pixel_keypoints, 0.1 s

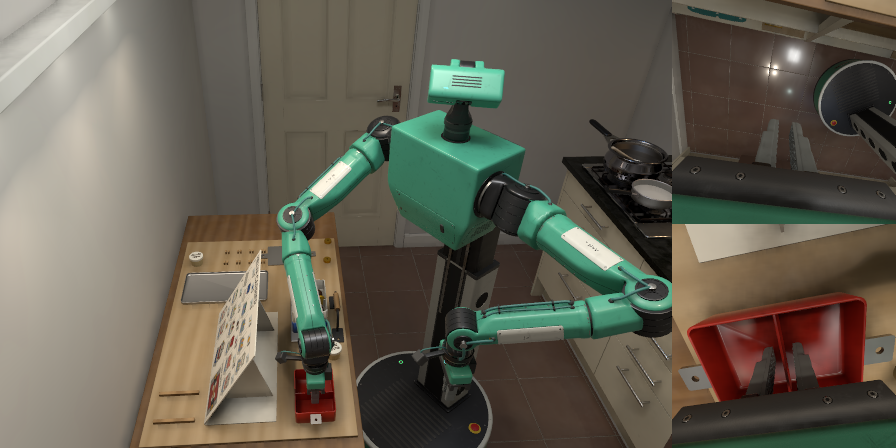R -59 476 1539, -2 82 58, -8 -58 81, 22. L 266 396 1303, -2 82 57, -8 -57 82, 14. Base. Camera 1308, 2 -82 -57

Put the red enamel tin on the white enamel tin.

R478710500478757506478748495 L618696500 B500500500
